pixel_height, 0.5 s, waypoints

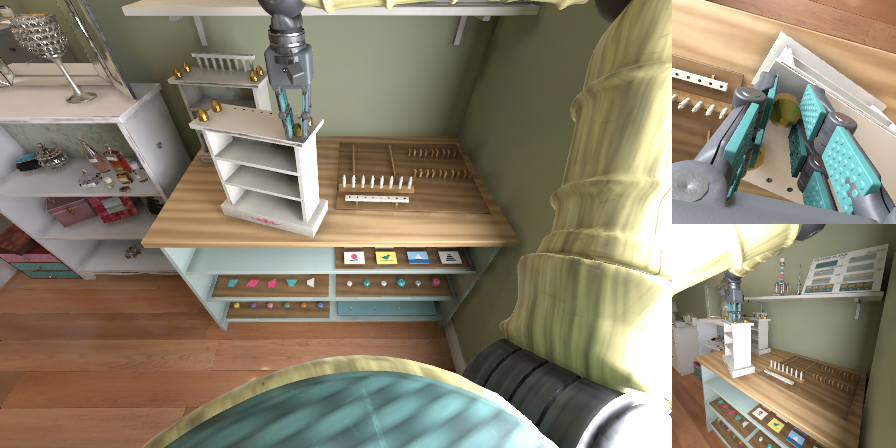R -85 281 564, 1 100 0, -100 1 4, 21. Base. Camera 614, 0 73 69, 100 0 0

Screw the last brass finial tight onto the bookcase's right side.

R296124332501614500496 B500500500
